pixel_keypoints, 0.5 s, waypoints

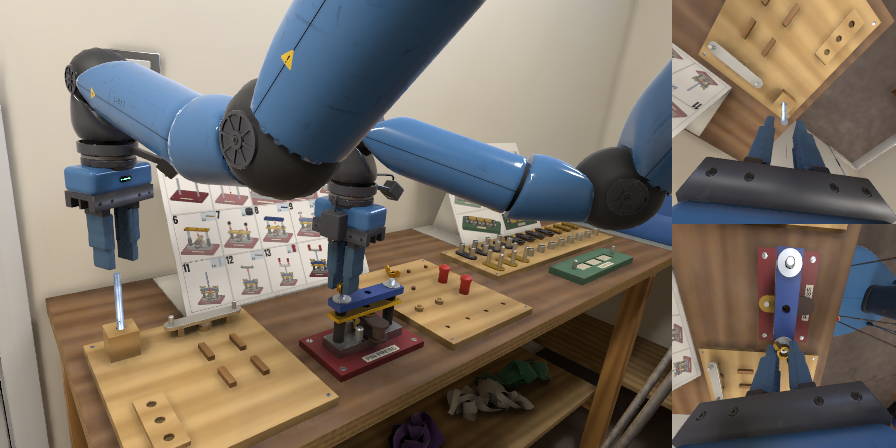R 11 86 661, -8 95 29, 79 24 -56, 17. L -296 41 601, -7 95 29, -38 24 -89, 28. Base. Camera 1204, 7 -95 -30

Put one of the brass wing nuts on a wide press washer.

R512476504501589496511594511 L275413500 B500500500
